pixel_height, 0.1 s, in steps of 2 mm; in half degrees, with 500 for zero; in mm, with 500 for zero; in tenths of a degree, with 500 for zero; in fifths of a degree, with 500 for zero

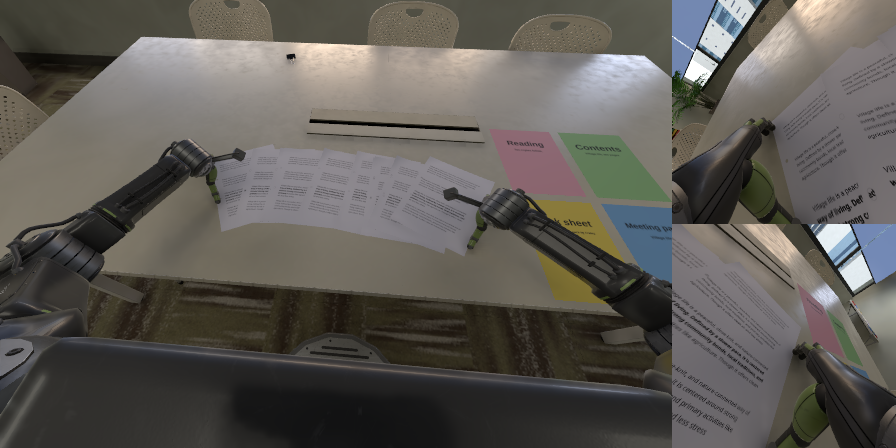R 394 581 362, 13 99 -7, 56 -2 83, 96, tips 14 -37 106, 21 130 107, 4 130 108, -13 131 105, -31 125 83. L -374 580 516, -14 99 -3, 38 3 -92, 96, tips 15 37 105, 21 -130 107, 4 -131 108, -13 -131 104, -30 -124 85. Base. Head 5 58. Camera 1326, 0 84 54, 100 0 0

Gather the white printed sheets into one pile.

R478226370501500499500t501500500i500500500m500500500r500500500l500500501 L214183371500500500500t500499501i500500500m500500499r500501501l499498498 B500500500 E500500
